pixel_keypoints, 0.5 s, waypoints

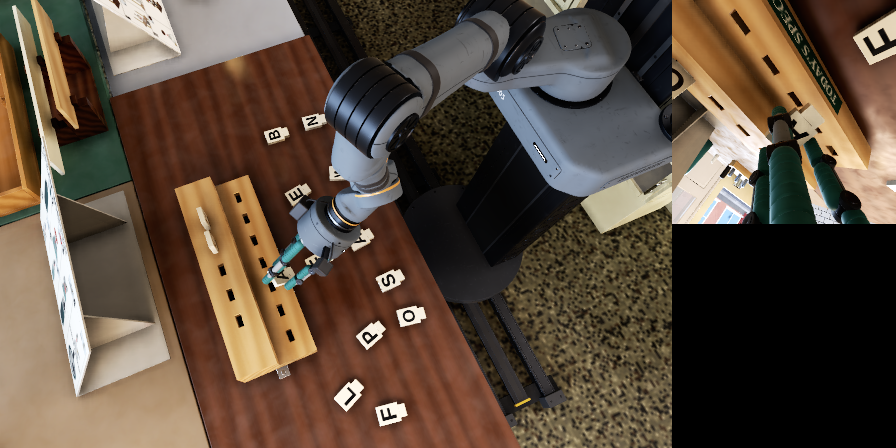R -112 101 931, -59 56 57, 62 -13 77, 42. Base. Camera 1013, 1 -37 -93

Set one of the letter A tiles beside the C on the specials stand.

R458512507402559465417560471
